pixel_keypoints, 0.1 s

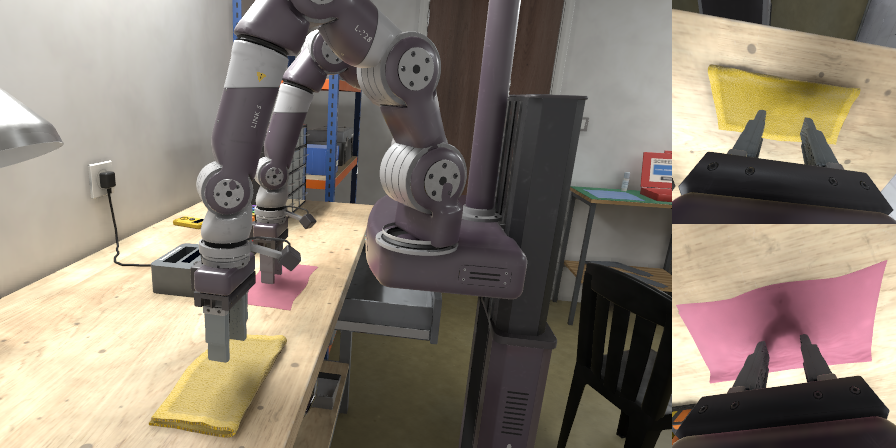R -142 109 1025, -3 96 28, -19 27 -95, 45. L -154 168 662, -4 96 27, -20 26 -94, 50. Base. Camera 562, 4 -96 -27

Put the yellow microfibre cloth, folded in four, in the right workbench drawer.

R436499503441569502432585502 L393593518384727517404688516 B500500500
